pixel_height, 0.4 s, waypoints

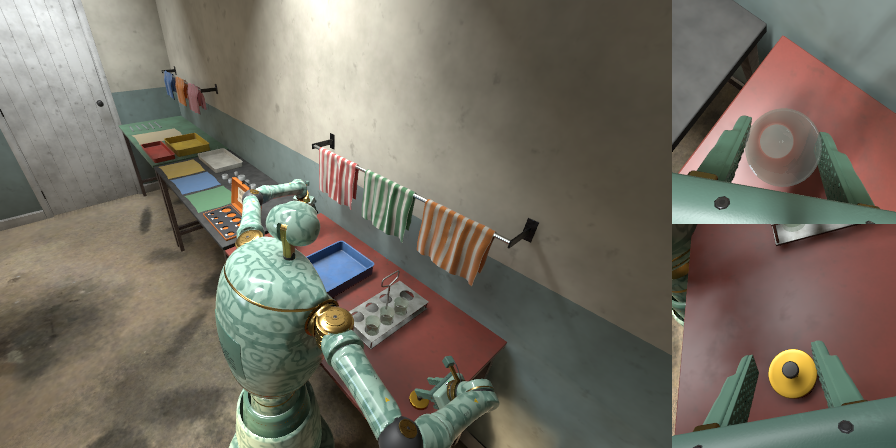R 297 995 605, -45 71 55, 78 0 63, 50. L -127 969 1624, 22 87 44, 88 1 -47, 58. Base. Camera 1084, 1 55 84, 100 -2 0

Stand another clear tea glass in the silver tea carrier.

R425386089 L317216151498551500496 B500500500
